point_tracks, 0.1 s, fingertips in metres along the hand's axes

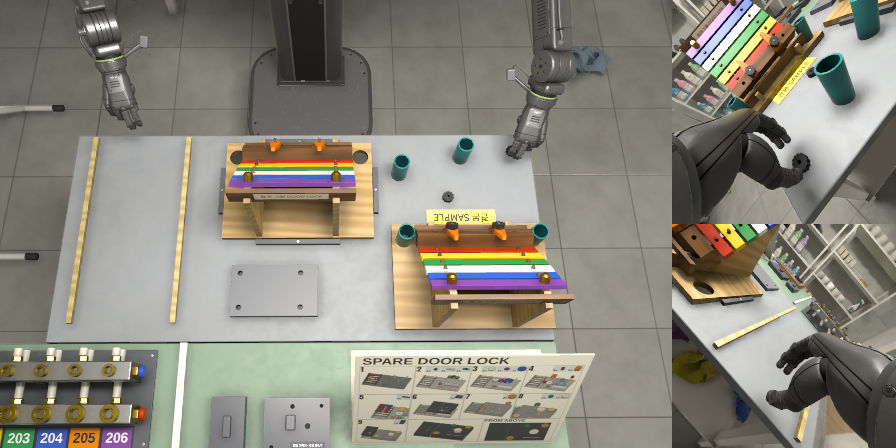R -459 -249 1313, 0 43 90, 20 89 -42, 30, tips 13 18 104, 20 61 105, 5 61 106, -8 34 56, -18 33 50. L 422 -189 1347, -1 34 94, 25 -91 33, 36, tips 13 -15 104, 19 -63 105, 6 -64 105, -8 -34 55, -18 -32 50. Base. Camera 1246, 0 -34 -94
0: (116.9, 80.5, 1.204)
1: (134.2, 105.8, 1.323)
2: (135.5, 123.5, 1.302)
3 thumb: (0.013, 0.018, 0.104)
4 index: (0.020, 0.061, 0.105)
5 middle: (0.005, 0.061, 0.106)
6 ring: (-0.008, 0.034, 0.056)
7 little: (-0.018, 0.033, 0.050)
10: (531.3, 116.7, 1.234)
11: (516.0, 132.6, 1.356)
12: (512.5, 153.1, 1.338)
13 thumb: (0.013, -0.015, 0.104)
14 index: (0.019, -0.063, 0.105)
15 middle: (0.006, -0.064, 0.105)
16 ring: (-0.008, -0.034, 0.055)
17 little: (-0.018, -0.032, 0.050)
base: (0.000, 0.000, 0.000)

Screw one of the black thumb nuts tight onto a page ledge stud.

0: (116.9, 80.6, 1.204)
1: (134.3, 105.8, 1.323)
2: (135.5, 123.5, 1.302)
4 index: (0.020, 0.060, 0.105)
5 middle: (0.005, 0.061, 0.105)
6 ring: (-0.009, 0.033, 0.055)
7 little: (-0.018, 0.033, 0.049)
10: (529.1, 120.0, 1.246)
11: (514.5, 135.4, 1.368)
12: (511.0, 155.8, 1.350)
14 index: (0.019, -0.064, 0.105)
17 little: (-0.018, -0.032, 0.049)
